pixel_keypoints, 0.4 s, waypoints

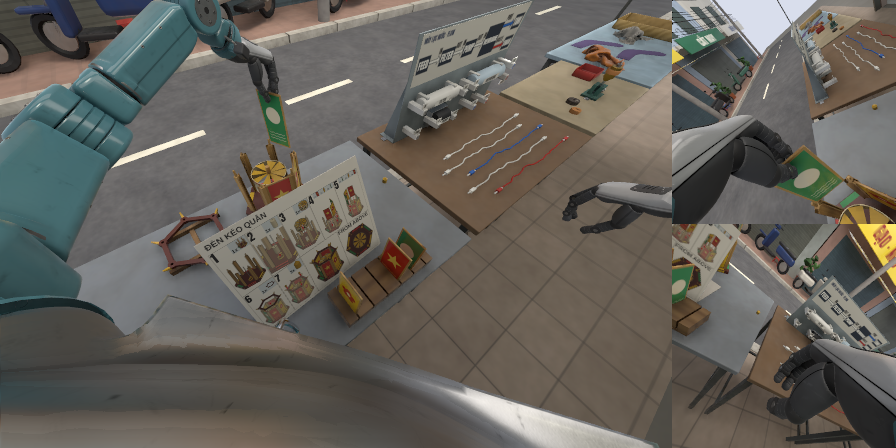R 540 -5 497, 1 53 85, -36 -79 50, 21, tips 15 29 124, 24 65 125, 6 65 125. L -176 -337 588, 3 54 84, -46 76 -46, 0, tips 15 -40 125, 24 -56 126, 7 -56 125. Base. Head 15 56. Camera 647, 0 -56 -83

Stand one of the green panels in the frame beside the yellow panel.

R802441500750508497732483503t500500500i500500500m500500500 L432313698442372670444370663t501494498i499503499m499504499 B500500500 E499500
